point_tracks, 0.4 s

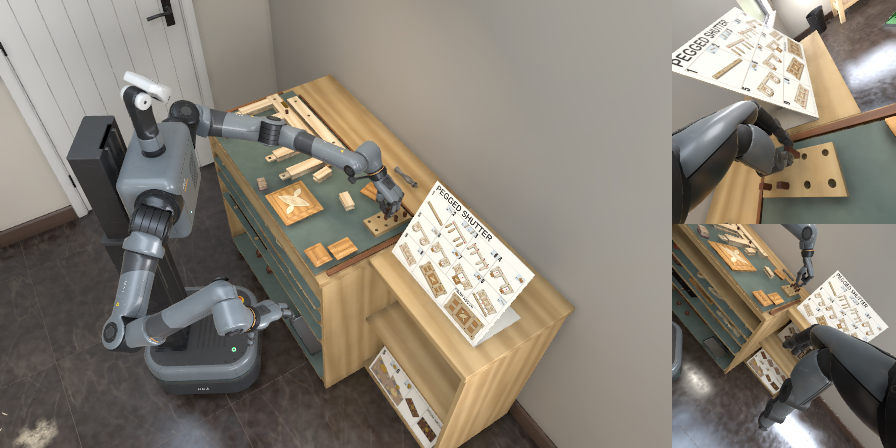R -186 278 1458, 1 65 76, 67 -57 48, 96, tips 17 -13 122, 29 106 123, 6 107 125, -18 107 121. L 175 -40 1836, 1 65 76, -79 -46 40, 0, tips 15 -36 123, 24 -55 125, 6 -44 68, -13 -40 60. Base. Camera 2294, 0 -65 -76
0: (261.1, 301.8, 1.367)
1: (250.1, 340.4, 1.430)
2: (281.6, 312.1, 1.485)
3: (0.017, -0.013, 0.122)
4: (0.029, 0.106, 0.123)
5: (0.006, 0.107, 0.125)
6: (-0.018, 0.107, 0.121)
10: (388.9, 186.5, 1.744)
11: (384.0, 209.9, 1.839)
12: (388.9, 212.5, 1.832)
13: (0.015, -0.036, 0.123)
14: (0.024, -0.055, 0.125)
15: (0.006, -0.044, 0.068)
16: (-0.013, -0.040, 0.060)
base: (0.000, 0.000, 0.000)

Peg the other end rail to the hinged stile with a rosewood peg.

0: (261.0, 301.6, 1.367)
1: (250.1, 340.2, 1.430)
2: (281.5, 311.9, 1.485)
4: (0.029, 0.106, 0.124)
10: (374.2, 167.6, 1.783)
11: (370.0, 191.4, 1.878)
12: (374.8, 194.0, 1.870)
13: (0.018, -0.047, 0.120)
14: (0.023, -0.042, 0.120)
15: (0.006, -0.045, 0.064)
16: (-0.013, -0.041, 0.057)
